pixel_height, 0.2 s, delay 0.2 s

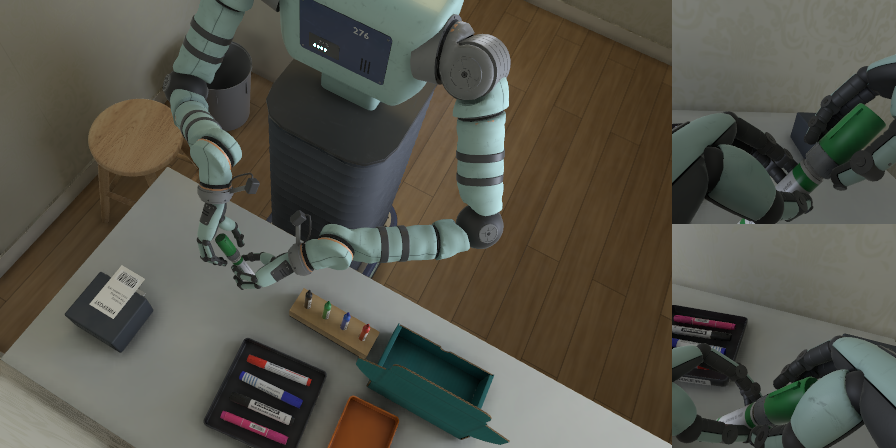R -117 1005 445, 46 85 -25, -66 14 -74, 35, tips 13 15 104, 18 63 105, 3 63 105. L -98 1037 431, -74 53 42, 49 0 87, 16, tips 12 -23 105, 18 -51 106, 3 -53 105. Base. Camera 1181, 8 89 45, 100 -9 0

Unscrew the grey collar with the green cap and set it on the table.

R229251174498502501484t500509501i500491501m501491500 L240264145500500500485t504480494i500515494m500503499 B500500500
